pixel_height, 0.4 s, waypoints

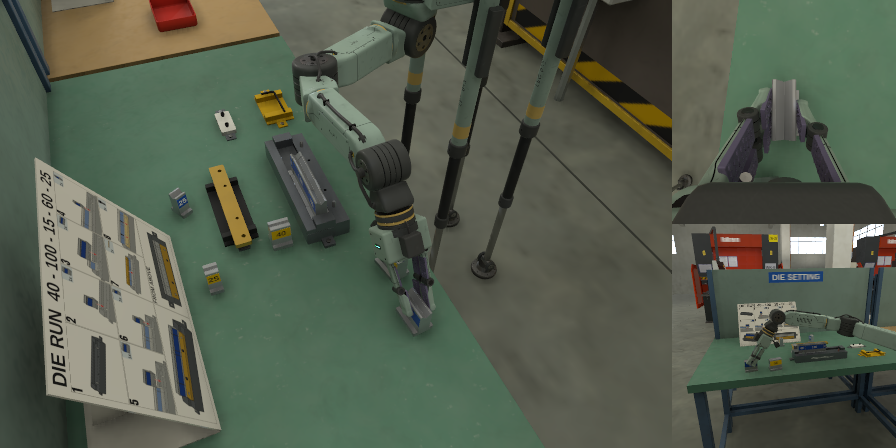R 134 773 506, 25 84 -49, -89 0 -46, 24. Base. Camera 824, 0 75 66, 100 0 0

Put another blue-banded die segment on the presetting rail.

R404260119499500500489 B500500500
